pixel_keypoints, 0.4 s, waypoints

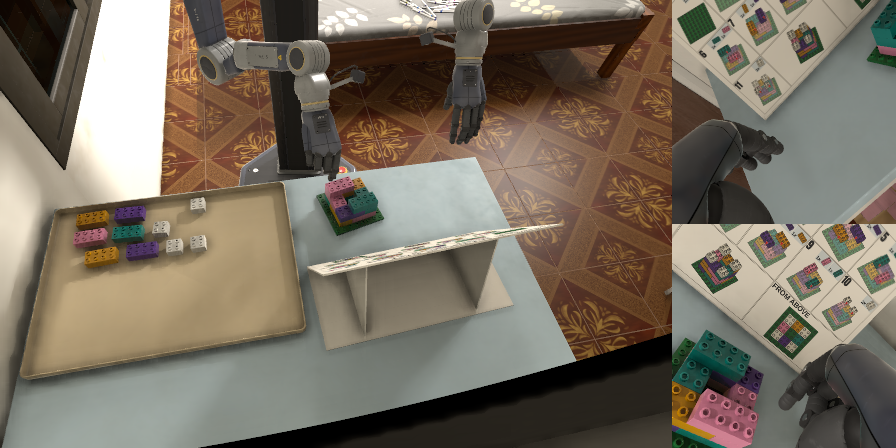R -19 -128 937, -5 59 81, 29 78 -55, 22, tips 15 21 125, 15 73 125, 6 43 74, -10 41 66, -21 39 59. L 285 -253 1018, -3 54 84, -3 -84 54, 96, tips 15 12 123, 21 -106 124, 4 -106 125, -12 -107 122, -28 -104 102. Base. Camera 836, 4 -55 -84

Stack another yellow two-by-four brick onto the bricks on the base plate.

R432381470431431471434449475t500500500i500500500m500500500r500500500l500500500 L627287500609323500617372500t500500500i500500500m500500500r500500500 B500500500
